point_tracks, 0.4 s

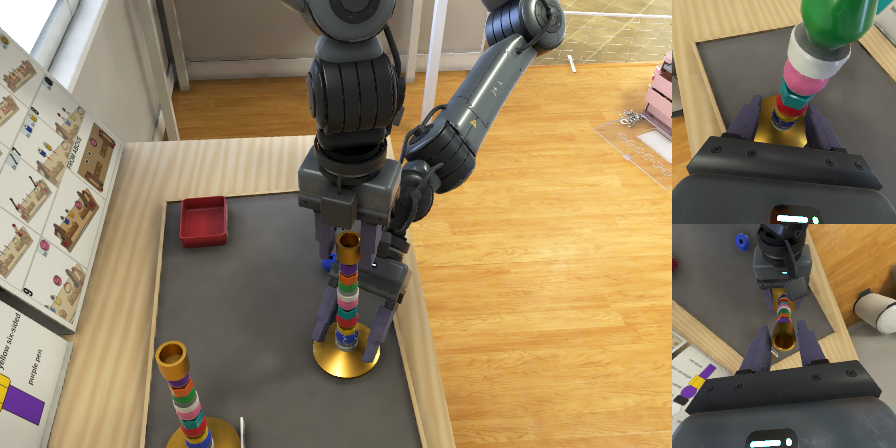R 14 28 713, 0 70 71, 95 22 -22, 38. L 12 156 834, -36 93 -9, -90 -32 31, 61. Base. Camera 738, 0 -70 -71
0: (349.1, 165.9, 0.627)
1: (322.8, 242.2, 0.719)
2: (372.1, 254.2, 0.706)
10: (376.6, 256.3, 0.846)
11: (316.5, 330.2, 0.847)
12: (372.3, 353.5, 0.822)
base: (0.000, 0.000, 0.000)

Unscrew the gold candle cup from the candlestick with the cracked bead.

0: (349.0, 165.2, 0.630)
1: (327.6, 235.3, 0.728)
2: (367.1, 260.0, 0.702)
10: (376.8, 259.3, 0.857)
11: (318.9, 332.6, 0.862)
12: (373.0, 355.1, 0.837)
